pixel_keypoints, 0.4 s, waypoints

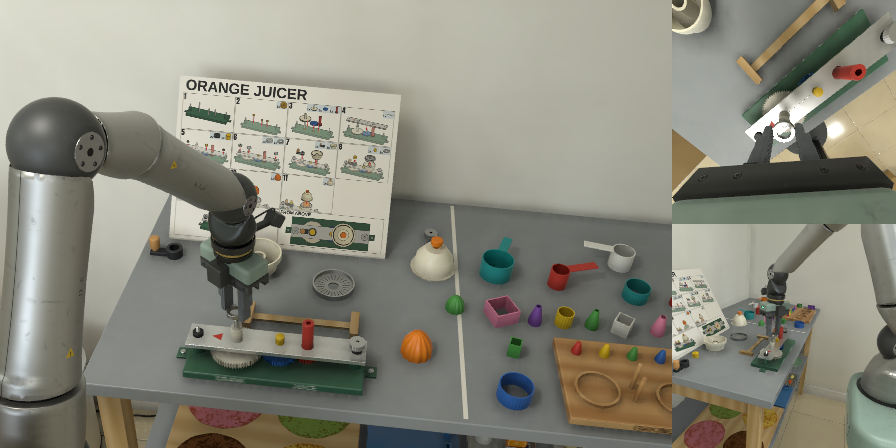R -168 140 1263, -5 80 59, 76 41 -50, 31. Base. Camera 990, 5 -81 -59

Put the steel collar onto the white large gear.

R387563497390627504407644508 B500500500
